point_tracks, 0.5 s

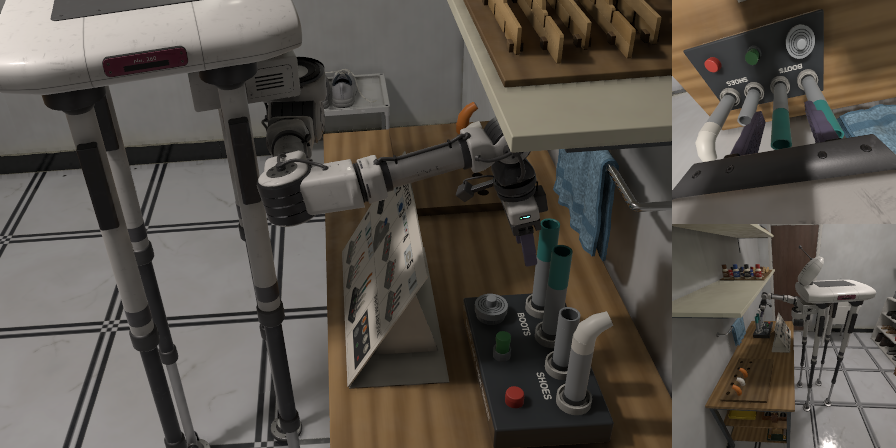R 334 41 1334, 27 79 55, -2 -57 82, 56. Base. Camera 1091, -7 -81 -58
0: (515.5, 191.0, 1.267)
1: (530.0, 259.6, 1.302)
2: (520.2, 233.6, 1.365)
base: (0.000, 0.000, 0.000)

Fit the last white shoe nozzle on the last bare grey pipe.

0: (498.1, 161.3, 1.381)
1: (509.4, 225.0, 1.419)
2: (501.5, 203.1, 1.479)
